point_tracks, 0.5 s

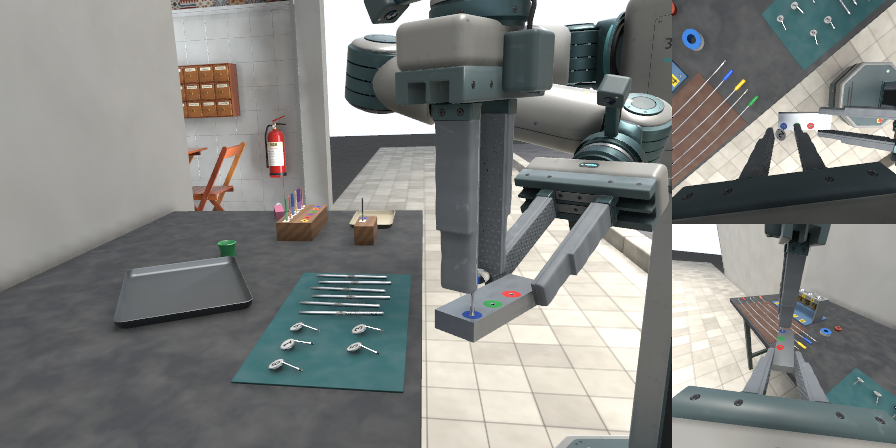R 161 49 436, -66 59 -47, -66 -15 74, 36. L 103 30 367, 5 97 24, 66 -22 72, 36. Camera 322, -4 -97 -24
0: (577.5, 201.8, 0.492)
1: (549.2, 287.0, 0.415)
2: (490.4, 272.1, 0.457)
10: (476.1, 96.3, 0.338)
11: (489.9, 253.2, 0.387)
12: (455.0, 274.4, 0.347)

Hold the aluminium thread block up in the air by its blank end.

0: (577.8, 201.9, 0.492)
1: (544.0, 285.4, 0.419)
2: (495.3, 273.0, 0.453)
10: (477.0, 100.5, 0.338)
11: (446.1, 257.6, 0.391)
12: (503.7, 277.5, 0.344)
